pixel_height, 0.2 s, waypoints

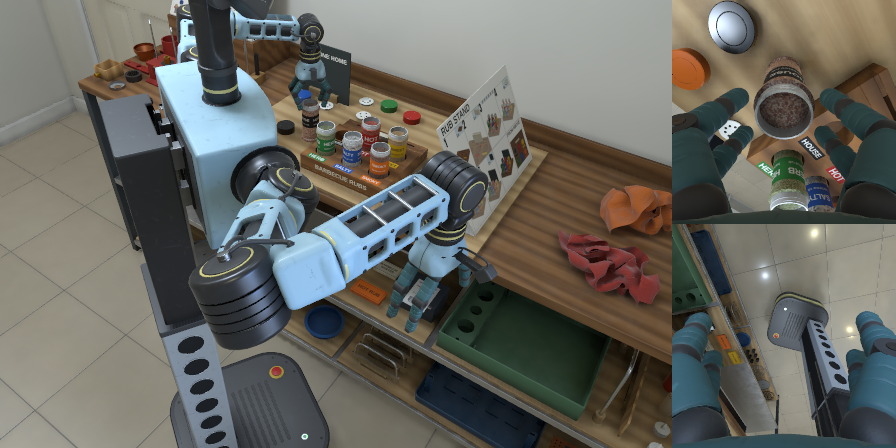R 160 652 556, 0 100 0, -73 0 -69, 112, tips 19 -66 131, 19 66 131, -19 66 131, -19 -66 131. L -59 826 1450, 0 100 0, 96 0 28, 56, tips 19 36 131, 19 -36 131, -19 -36 131, -19 36 132. Base. Camera 966, 1 67 74, 100 -2 0

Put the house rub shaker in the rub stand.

R429293314t500500500i500500500m500500500r500500500 L309103132500500500500i500501500m500500500r500500500 B500500500
